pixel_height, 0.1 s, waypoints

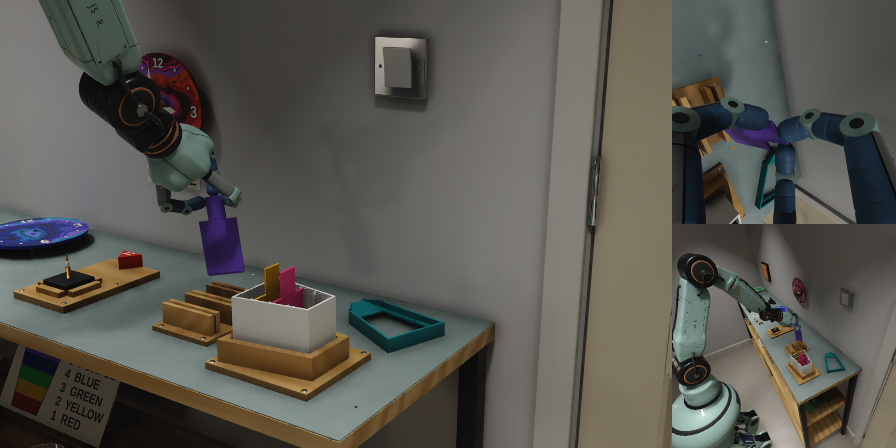R -175 297 1195, 34 67 66, 84 -53 10, 17, tips 0 -23 133, 3 2 130, -20 13 133. Base. Camera 472, 0 27 96, 100 1 0

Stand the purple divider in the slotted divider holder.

R212200173512522511486t500504498i501500501m504494497 B500500500
